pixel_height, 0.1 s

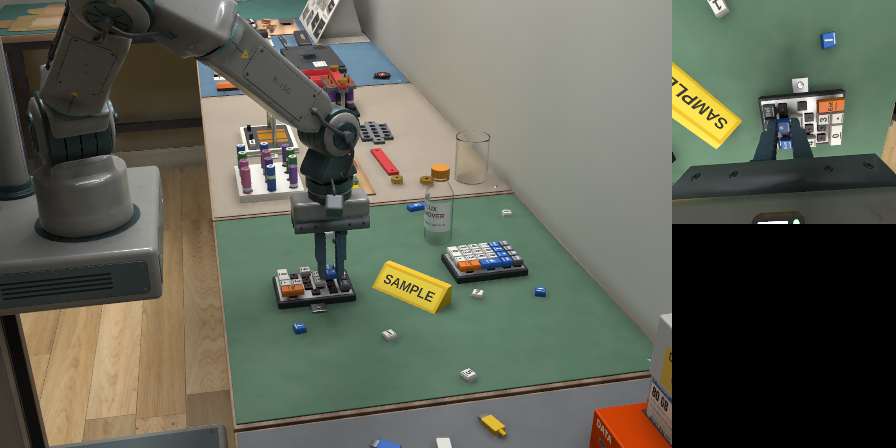R -19 608 1089, -1 100 0, -99 -1 -17, 16. Base. Camera 652, -1 44 90, 100 2 0

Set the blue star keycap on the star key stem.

R330269041500500500494 B500500500
